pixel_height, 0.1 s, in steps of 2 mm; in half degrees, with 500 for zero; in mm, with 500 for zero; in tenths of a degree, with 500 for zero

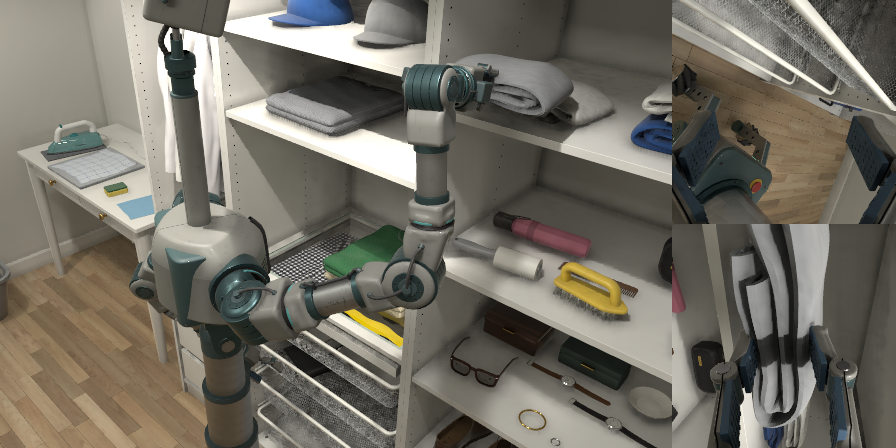R 269 338 1079, 57 24 78, 14 -97 19, 39. L -207 1453 1526, 68 73 2, 72 -66 -22, 96. Base. Camera 2133, 0 50 87, 100 0 0

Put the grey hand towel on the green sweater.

R467103888500492501491 L270374340 B500500500
